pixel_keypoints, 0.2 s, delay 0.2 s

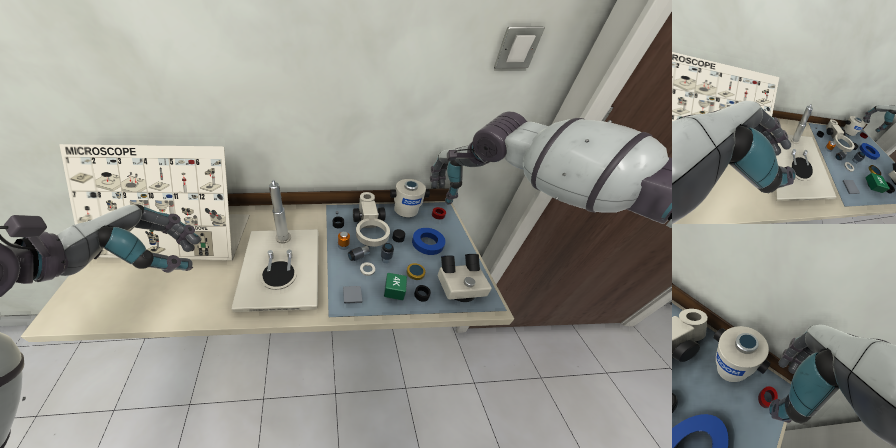R 322 -102 856, 0 73 68, -11 -67 73, 60, tips 21 18 153, 34 98 154, 9 98 154. L -275 50 521, 70 42 58, 20 67 -72, 32, tips 21 -32 153, 33 -84 155, 9 -84 154. Base. Head -3 43. Camera 1352, 0 -73 -68

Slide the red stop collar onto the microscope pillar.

R617410530612474525601447531t500500500i500500500m500500500 L273498501346558497351523505t500500500i500500500m500500499 B500500500
